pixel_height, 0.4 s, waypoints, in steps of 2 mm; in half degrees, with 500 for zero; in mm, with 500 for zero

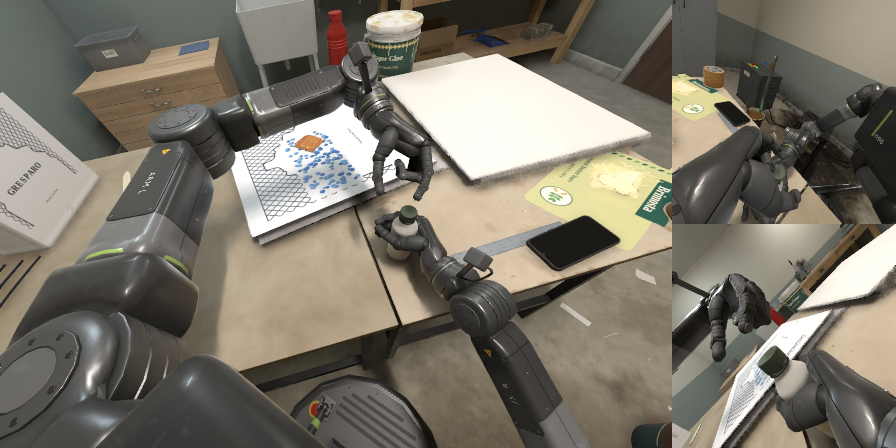R 49 409 302, -91 12 39, 40 0 92, 0, tips 16 42 120, 23 52 122, 5 39 118, -11 47 119, -28 84 110. L 76 298 294, -22 55 -80, -97 -3 24, 29, tips 15 -16 124, 15 -78 126, 6 -43 75, -10 -40 66, -22 -39 60. Camera 1236, -8 79 61, 100 10 0

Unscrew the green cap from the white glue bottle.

R379225414500500501500t501526487i497487494m501491493r501497498l500500500 L404197466488505499500t500500500i500500500m500500500r500500501l501500500
